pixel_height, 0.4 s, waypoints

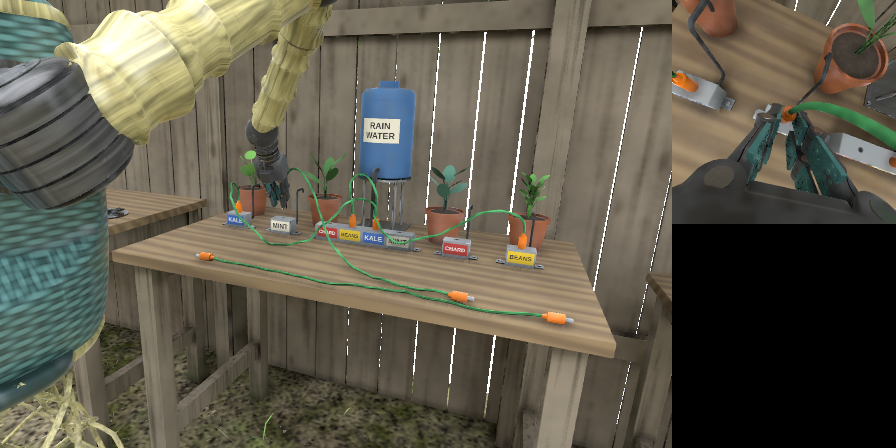R -161 264 1307, 14 86 49, 96 0 -29, 17. Camera 377, 1 25 97, 100 -3 0

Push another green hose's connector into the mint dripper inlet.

R279198110500500500483
